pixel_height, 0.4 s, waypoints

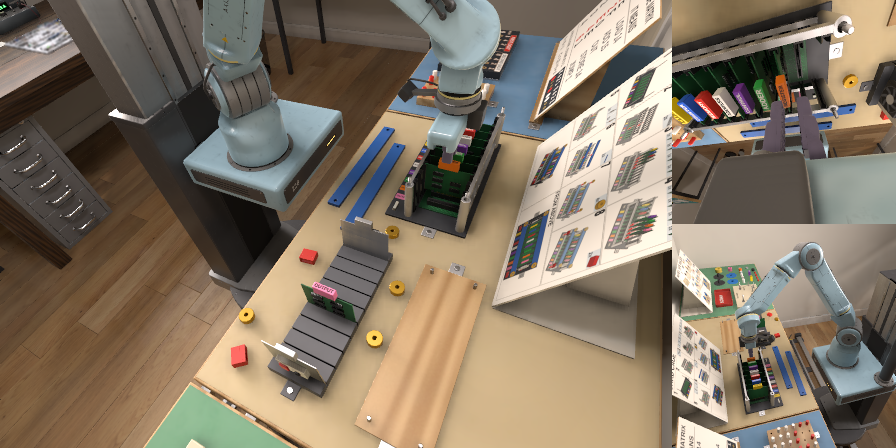R 151 435 521, 1 100 0, -47 1 -88, 14. Base. Camera 567, -9 76 65, 99 11 0

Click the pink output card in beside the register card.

R393199138502500500500
